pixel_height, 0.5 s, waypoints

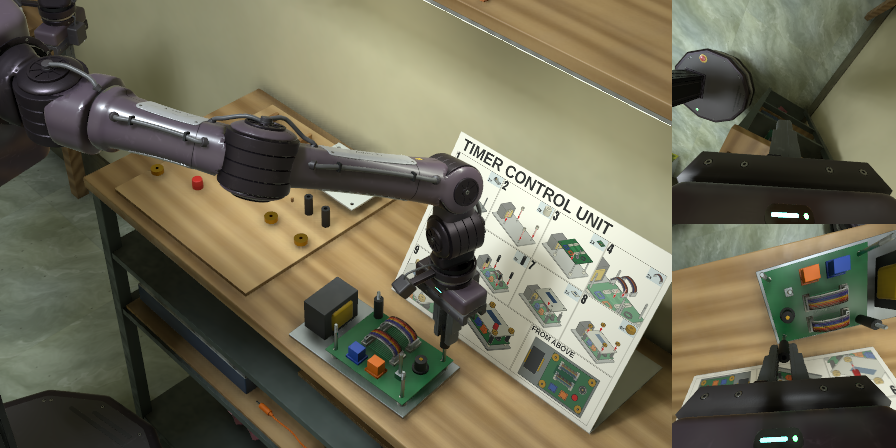R 168 1215 1117, 0 100 0, -60 0 80, 15. L -526 1170 1769, 0 100 0, 35 0 94, 0. Base. Camera 1307, 0 66 75, 100 0 0

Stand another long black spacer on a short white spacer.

R444339073500500500486 L069071137500500500501 B500500500
